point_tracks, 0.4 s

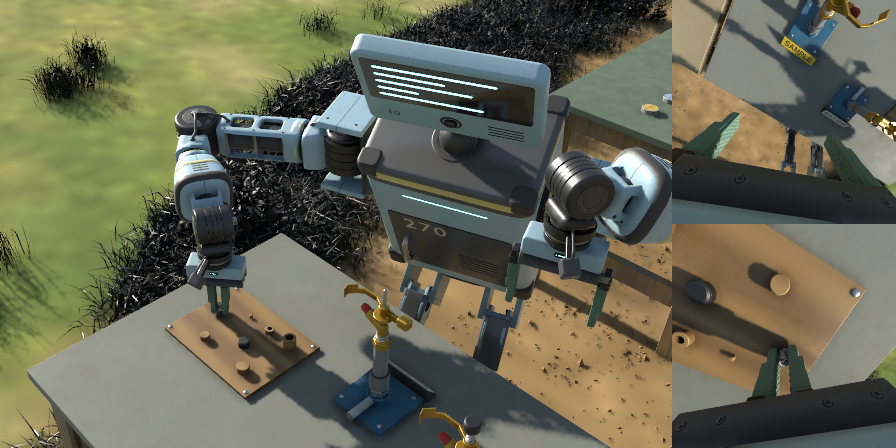R -240 171 1594, -2 82 58, -100 -7 6, 12. L 316 118 1132, -2 81 58, -90 -27 34, 110. Base. Camera 1914, 2 -81 -58
0: (215.0, 259.8, 1.524)
1: (226.7, 306.2, 1.593)
2: (211.2, 305.0, 1.594)
10: (565.7, 237.8, 1.063)
11: (506.8, 290.3, 1.155)
12: (595.1, 317.0, 1.110)
base: (0.000, 0.000, 0.000)

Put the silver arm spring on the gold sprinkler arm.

0: (214.6, 255.2, 1.518)
1: (225.3, 301.9, 1.586)
2: (211.9, 300.9, 1.588)
